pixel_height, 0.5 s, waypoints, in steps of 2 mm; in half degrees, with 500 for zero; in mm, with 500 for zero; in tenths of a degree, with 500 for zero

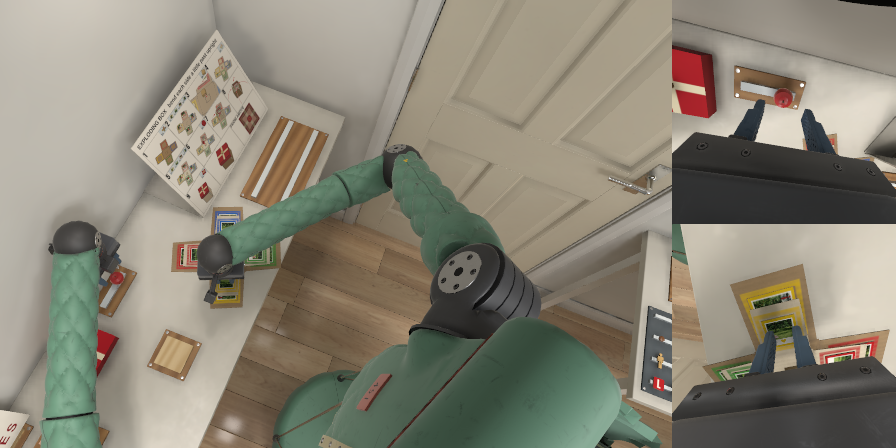R -148 1256 354, 0 100 0, -100 0 -6, 24. L -423 1187 345, 0 100 0, 35 0 93, 52. Base. Camera 2076, 11 92 39, 99 -12 0

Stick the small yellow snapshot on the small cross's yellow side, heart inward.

R224278412500500499500 L109271441 B500500500
